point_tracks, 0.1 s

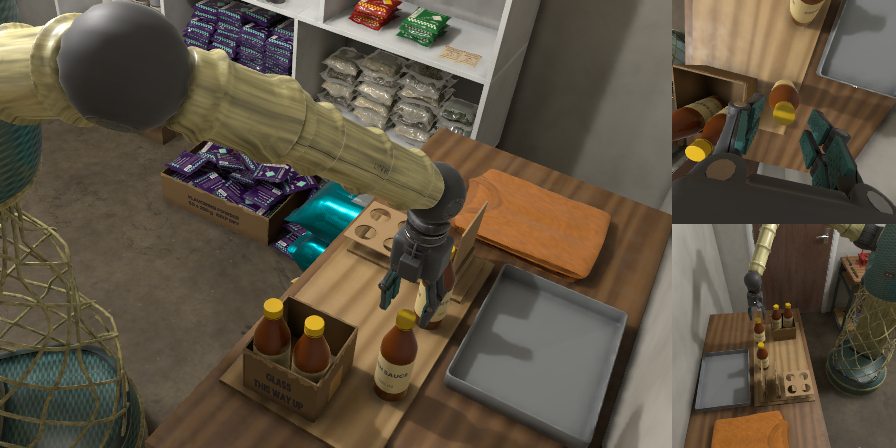R 120 128 1094, -8 75 65, 86 39 -34, 58. Camera 1051, 9 -75 -66
0: (420.9, 248.2, 1.015)
1: (387.5, 291.5, 1.107)
2: (430.0, 311.9, 1.081)

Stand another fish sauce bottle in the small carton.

0: (419.1, 257.2, 1.026)
1: (386.3, 299.3, 1.117)
2: (428.3, 319.6, 1.091)
